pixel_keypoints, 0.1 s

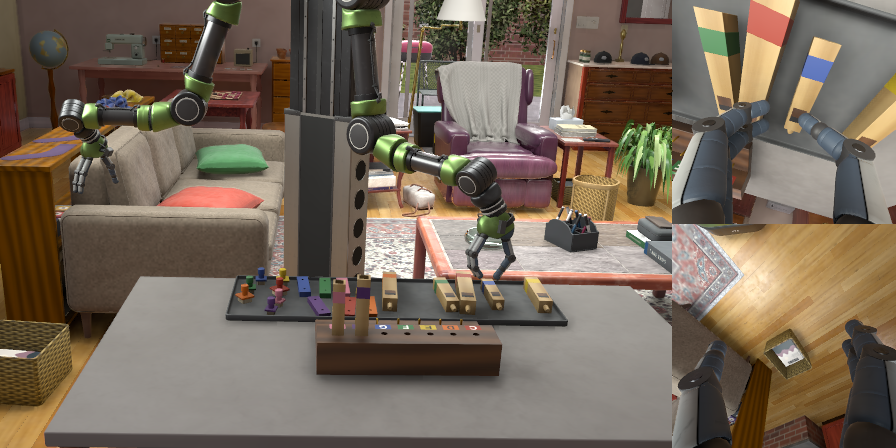R -748 -126 2306, -3 95 31, -53 25 -81, 126, tips 0 -75 146, 12 74 147, -12 74 147. L 366 117 1777, -15 98 11, 97 12 21, 31, tips 0 25 145, 12 -24 146, -12 -23 146. Base. Camera 722, 3 -95 -31

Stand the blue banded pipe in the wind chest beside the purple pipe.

R259383500 L657502509667574508643574513t500500500i500500500m500500500 B500500500
